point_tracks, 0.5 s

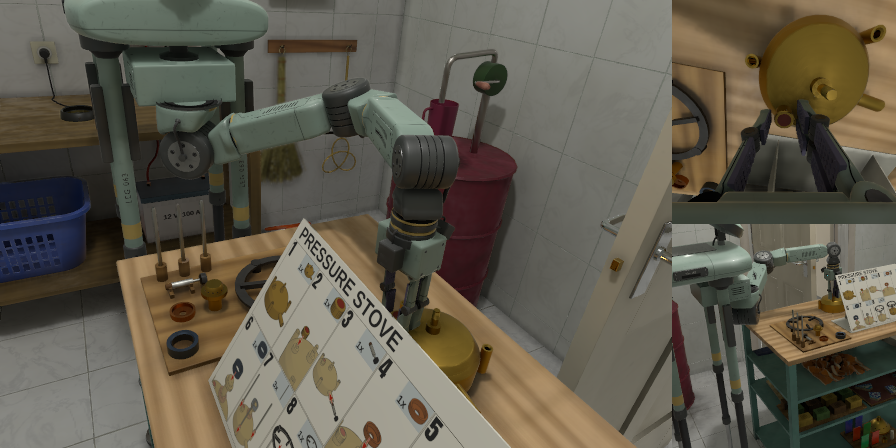R 94 135 718, -7 87 48, 62 42 -66, 32. Base. Camera 563, 7 -87 -49
0: (408.5, 244.8, 0.660)
1: (385.2, 302.7, 0.736)
2: (409.4, 321.3, 0.701)
base: (0.000, 0.000, 0.000)

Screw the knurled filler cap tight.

0: (408.4, 244.6, 0.660)
1: (392.4, 308.0, 0.725)
2: (401.7, 315.1, 0.712)
